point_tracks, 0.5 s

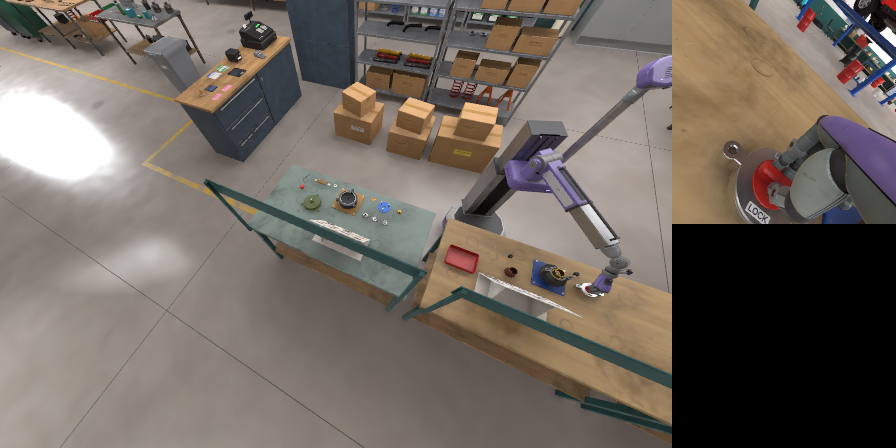R 1616 411 1410, 8 46 88, -36 84 -41, 9, tips 15 35 122, 23 59 122, 6 58 122, -8 28 68, -16 30 59. Base. Camera 1626, -9 -47 -88
0: (610.7, 284.1, 1.305)
1: (591.4, 286.2, 1.416)
2: (591.9, 290.5, 1.405)
3: (0.015, 0.035, 0.122)
4: (0.023, 0.059, 0.122)
5: (0.006, 0.058, 0.122)
6: (-0.008, 0.028, 0.068)
7: (-0.016, 0.030, 0.059)
base: (0.000, 0.000, 0.000)

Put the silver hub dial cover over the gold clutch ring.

0: (629.2, 278.6, 1.211)
1: (607.2, 282.2, 1.320)
2: (607.6, 285.4, 1.312)
3: (0.018, 0.059, 0.111)
4: (0.021, 0.047, 0.118)
5: (0.005, 0.047, 0.117)
6: (-0.008, 0.028, 0.063)
7: (-0.016, 0.031, 0.058)
